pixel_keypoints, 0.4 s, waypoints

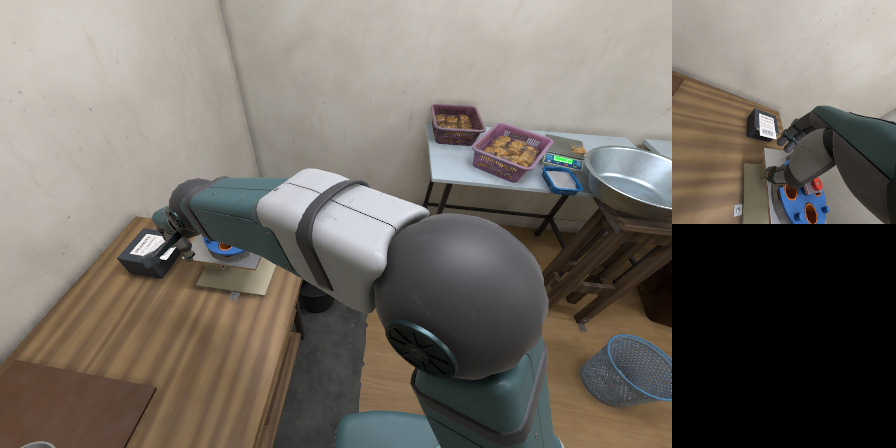R -317 50 599, -15 65 75, -74 -58 35, 35, tips 15 21 125, 21 71 125, 4 71 125. Base. Camera 729, 0 -69 -72

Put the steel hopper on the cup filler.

R299549353324608392305586371t500505499i500496500m500497499 B500500500
